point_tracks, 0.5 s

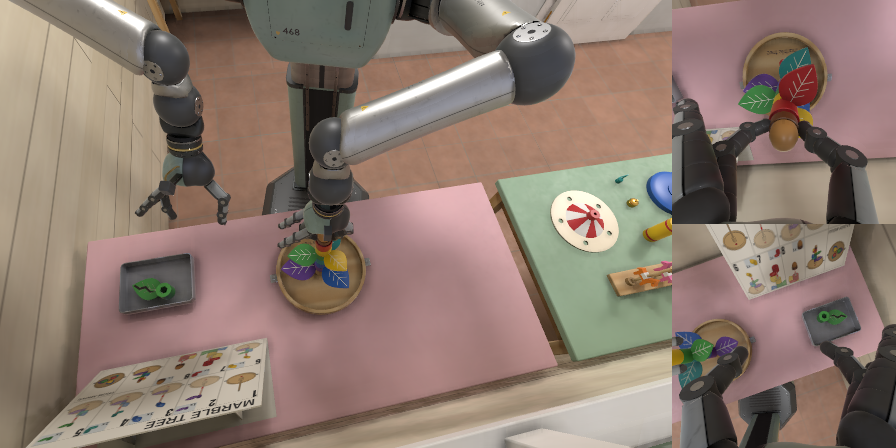R -290 -18 732, -11 80 60, -99 -10 -4, 84, tips 0 -52 145, 23 103 129, 0 50 146, -23 99 132. L -26 27 795, -8 41 91, 100 0 8, 27, tips 0 23 144, 23 -95 136, 0 -21 146, -23 -95 136. Base. Camera 1790, 7 -40 -91
0: (187.4, 162.6, 0.660)
1: (220.8, 217.0, 0.734)
2: (170.3, 211.8, 0.729)
3: (0.000, -0.052, 0.145)
4: (0.023, 0.103, 0.129)
5: (0.000, 0.050, 0.146)
6: (-0.023, 0.099, 0.132)
10: (326.2, 211.2, 0.686)
11: (333.7, 234.8, 0.797)
12: (313.1, 234.8, 0.793)
13: (0.000, 0.023, 0.144)
14: (0.023, -0.095, 0.136)
15: (0.000, -0.021, 0.146)
16: (-0.023, -0.095, 0.136)
base: (0.000, 0.000, 0.000)

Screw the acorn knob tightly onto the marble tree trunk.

0: (187.3, 162.6, 0.660)
1: (220.9, 217.0, 0.734)
2: (170.1, 211.8, 0.729)
6: (-0.023, 0.103, 0.128)
10: (326.2, 211.4, 0.686)
11: (326.5, 240.6, 0.790)
12: (320.0, 228.9, 0.800)
13: (0.000, -0.005, 0.131)
14: (0.023, -0.090, 0.140)
15: (0.000, 0.021, 0.122)
16: (-0.023, -0.084, 0.142)
